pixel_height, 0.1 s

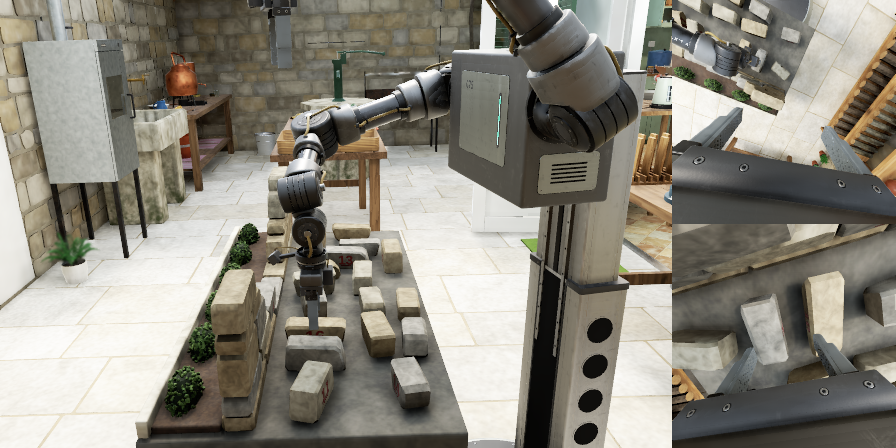R -66 590 1122, 1 100 0, 1 0 100, 79. L -88 31 919, 0 100 0, 19 0 -98, 110. Base. Camera 702, -1 32 95, 100 3 0

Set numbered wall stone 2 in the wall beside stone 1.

R312326096500503501500 L280058671 B500500500
